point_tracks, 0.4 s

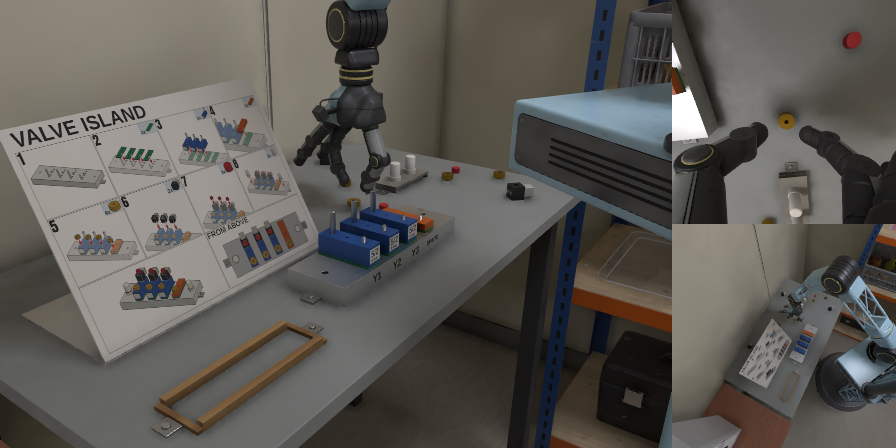R 36 -87 1229, 0 92 39, -68 -28 67, 36, tips 0 -31 176, 30 125 157, 0 28 178, -30 125 157. Base. Camera 460, -1 -92 -39
0: (354.6, 113.5, 1.182)
1: (364.6, 180.1, 1.210)
2: (343.6, 173.0, 1.248)
3: (0.000, -0.031, 0.176)
4: (0.030, 0.125, 0.157)
5: (0.000, 0.028, 0.178)
6: (-0.030, 0.125, 0.157)
base: (0.000, 0.000, 0.000)

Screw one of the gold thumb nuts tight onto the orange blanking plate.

0: (352.8, 116.2, 1.188)
1: (362.9, 182.3, 1.216)
2: (342.1, 175.2, 1.254)
4: (0.030, 0.126, 0.157)
5: (0.000, 0.029, 0.178)
